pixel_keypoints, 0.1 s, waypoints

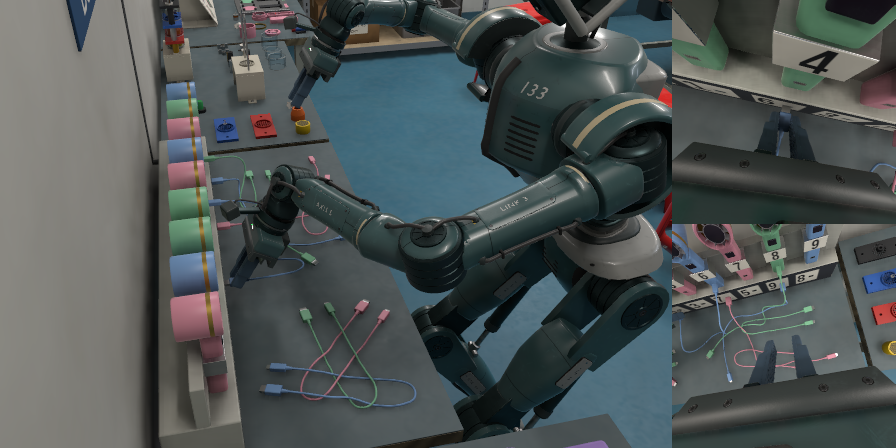R -85 -267 1382, -50 77 40, -22 -56 80, 23. L -176 94 1171, -50 77 40, -22 -56 80, 16. Base. Camera 791, -1 -82 -57

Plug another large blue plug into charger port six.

R487237500461318500458305500 L425501498394573493395583504 B500500500
